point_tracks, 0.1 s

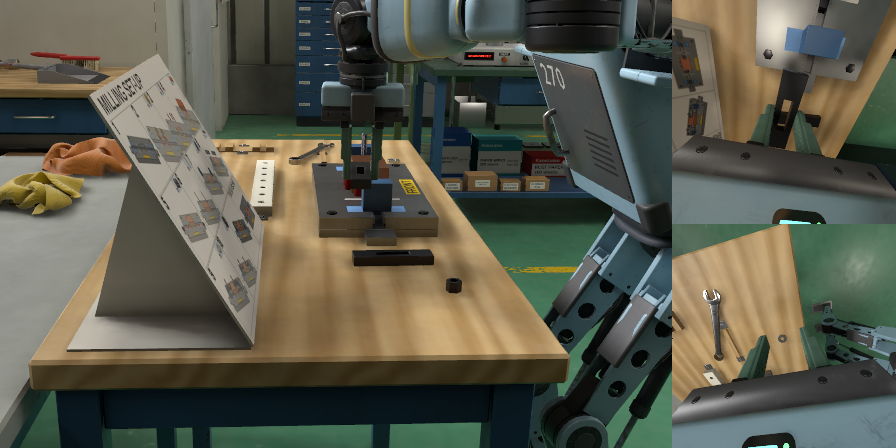R 144 -315 1729, -1 96 29, 100 -1 7, 44. L 35 -76 1122, -2 96 29, 100 2 -1, 27. Base. Camera 375, 2 -95 -30
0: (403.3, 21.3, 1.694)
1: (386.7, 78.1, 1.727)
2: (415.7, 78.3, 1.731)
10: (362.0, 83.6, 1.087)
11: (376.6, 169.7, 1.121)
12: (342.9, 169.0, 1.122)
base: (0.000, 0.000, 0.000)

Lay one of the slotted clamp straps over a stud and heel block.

0: (403.4, 21.5, 1.694)
1: (386.7, 78.2, 1.727)
2: (415.7, 78.4, 1.731)
10: (368.2, 65.2, 1.131)
11: (373.1, 148.3, 1.166)
12: (358.6, 148.1, 1.166)
